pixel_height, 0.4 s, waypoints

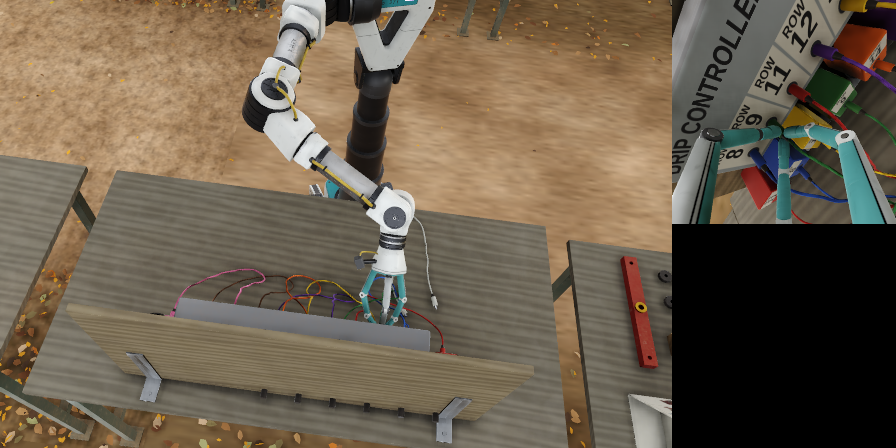R 167 1187 451, -7 71 -70, 7 70 71, 6, tips 0 -11 197, 6 3 197, -9 5 200. Base. Camera 1426, 5 85 53, 100 -5 0

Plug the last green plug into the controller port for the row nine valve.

R380327239501500500524t500491504i515510503m490506500 B500500500
